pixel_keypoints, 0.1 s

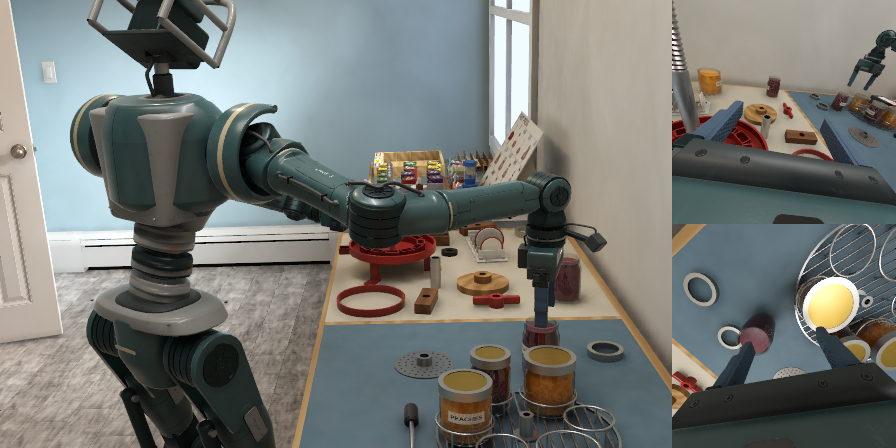R 360 147 1388, 6 96 28, -36 28 -89, 86. L 95 -14 1910, 91 16 -37, -40 28 -87, 108. Base. Camera 699, -5 -96 -28

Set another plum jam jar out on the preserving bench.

R704509530703589531703622530 L493479500 B500500500
